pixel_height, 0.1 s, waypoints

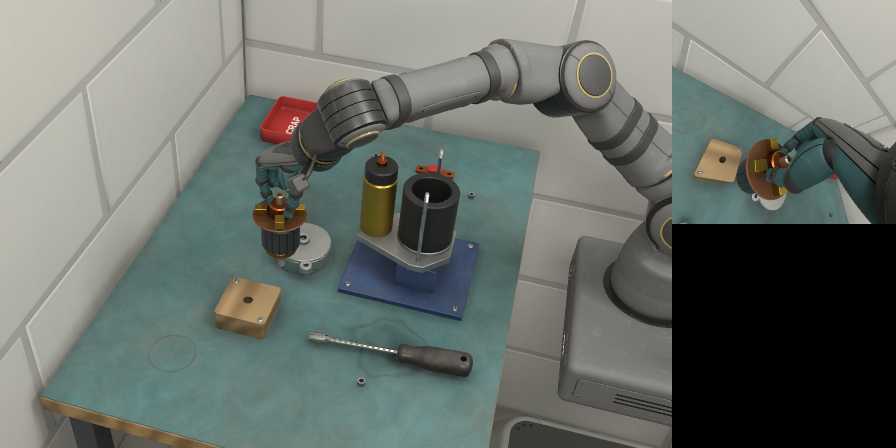R -45 703 839, 1 100 0, -73 1 68, 11, tips 13 24 104, 13 57 105, 5 38 53. Base. Camera 901, 3 66 75, 100 -4 0

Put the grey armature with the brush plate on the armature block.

R250230164500496501489t503538479i508463478m500500500 B500500500
